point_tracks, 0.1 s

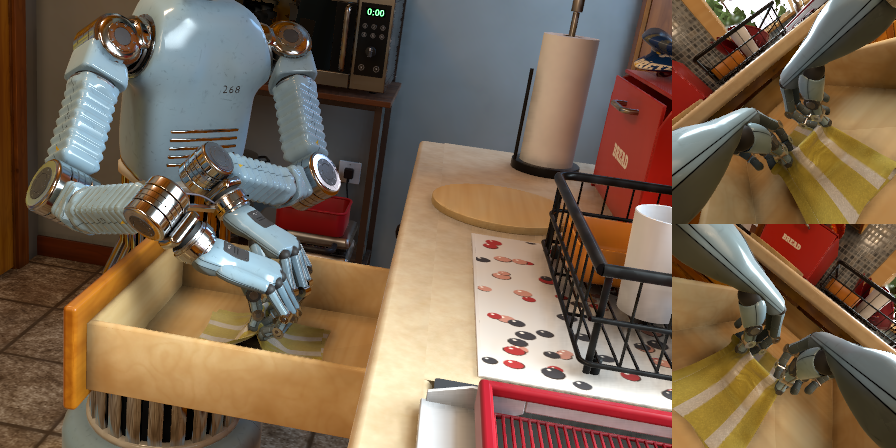R -111 151 1172, -12 92 38, 99 7 14, 0, tips 17 77 124, 26 90 127, 7 93 126, -11 90 122, -28 93 106. L -102 126 1254, -15 95 27, -90 -24 35, 0, tips 18 -82 122, 25 -95 129, 7 -95 127, -11 -90 123, -28 -93 107. Camera 1302, 11 -94 -32
0: (268.2, 251.7, 1.126)
1: (254.5, 323.0, 1.171)
2: (267.8, 323.7, 1.174)
3: (0.017, 0.077, 0.124)
4: (0.026, 0.090, 0.127)
5: (0.007, 0.093, 0.126)
6: (-0.011, 0.090, 0.122)
7: (-0.028, 0.093, 0.106)
10: (281.5, 230.4, 1.222)
11: (266.4, 299.2, 1.258)
12: (277.2, 302.6, 1.251)
13: (0.018, -0.082, 0.122)
14: (0.025, -0.095, 0.129)
15: (0.007, -0.095, 0.127)
16: (-0.011, -0.090, 0.123)
17: (-0.028, -0.093, 0.107)

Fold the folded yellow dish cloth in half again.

0: (268.3, 251.9, 1.126)
1: (254.6, 323.2, 1.171)
2: (267.9, 323.9, 1.174)
3: (0.018, 0.094, 0.118)
4: (0.022, 0.078, 0.122)
5: (0.006, 0.087, 0.124)
6: (-0.011, 0.091, 0.122)
7: (-0.028, 0.094, 0.106)
10: (281.7, 230.8, 1.222)
11: (266.5, 299.6, 1.258)
12: (277.3, 303.0, 1.251)
13: (0.018, -0.093, 0.116)
14: (0.021, -0.076, 0.122)
15: (0.006, -0.087, 0.125)
16: (-0.011, -0.091, 0.123)
17: (-0.028, -0.094, 0.107)
